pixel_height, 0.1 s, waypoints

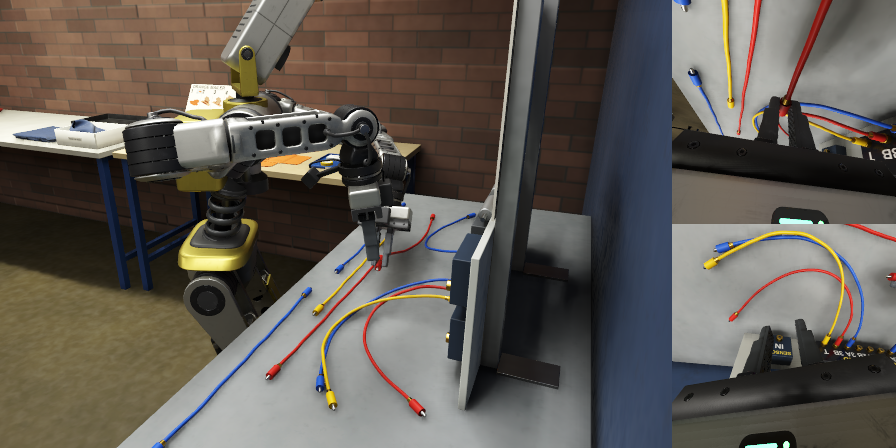R 56 362 796, 14 99 0, 1 0 100, 28. L 89 496 1025, -15 87 -48, 96 0 -30, 13. Base. Camera 569, -1 37 93, 100 1 0

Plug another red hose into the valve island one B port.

R371247207500501500500 L390250091500465500488
